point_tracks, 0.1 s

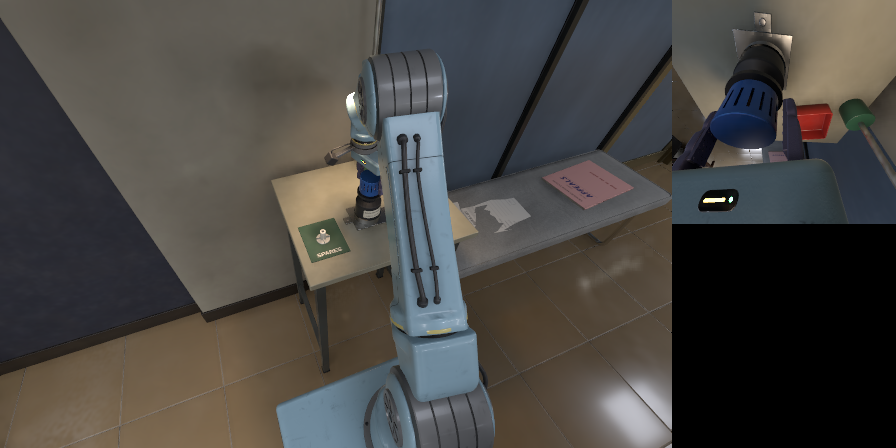R 70 -132 858, 0 66 75, -62 -58 52, 72. Base. Camera 681, 0 -67 -75
0: (363.8, 135.6, 0.768)
1: (372.5, 182.9, 0.834)
2: (349.9, 165.8, 0.881)
base: (0.000, 0.000, 0.000)

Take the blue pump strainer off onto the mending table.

0: (369.7, 134.0, 0.772)
1: (370.9, 183.4, 0.832)
2: (361.9, 162.2, 0.892)
